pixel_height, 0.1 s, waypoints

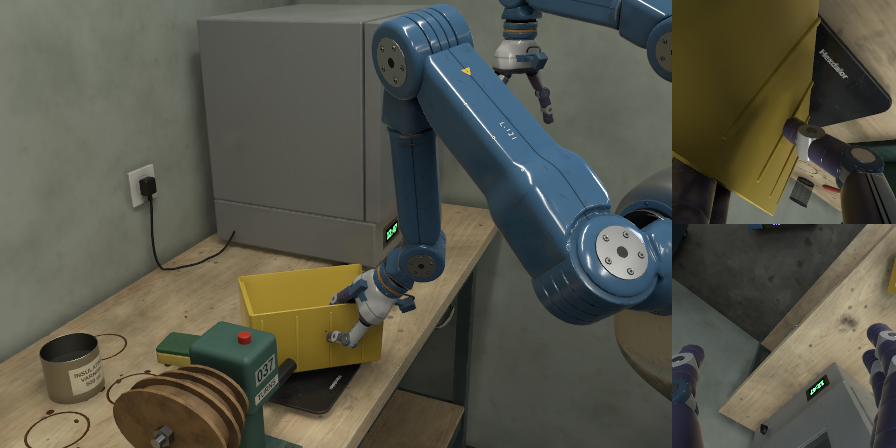R 327 286 1220, 1 100 -1, -95 0 -31, 126, tips 0 -75 146, 12 74 147, -12 74 147. L -18 589 974, -60 75 28, 11 42 -90, 0, tips 0 7 144, 12 -9 144, -12 -8 146. Camera 701, -1 37 93, 100 2 0

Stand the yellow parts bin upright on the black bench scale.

R513118416500499499500 L328340104503504498500t500473483i500504499m500530480
